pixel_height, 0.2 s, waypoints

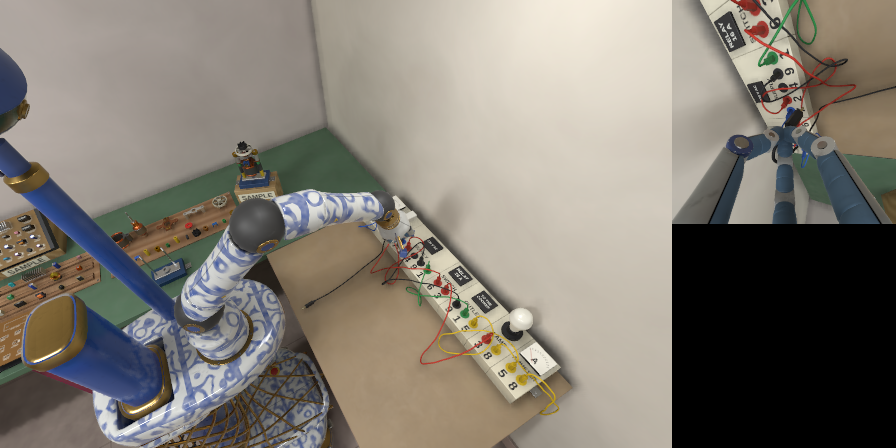R 115 826 634, 28 90 33, -92 16 35, 0, tips 0 -7 147, 5 3 148, -6 5 148. Base. Camera 1052, -8 76 64, 99 10 0

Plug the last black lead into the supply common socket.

R414228221511501488500t500509495i488492492m512491492 B500500500
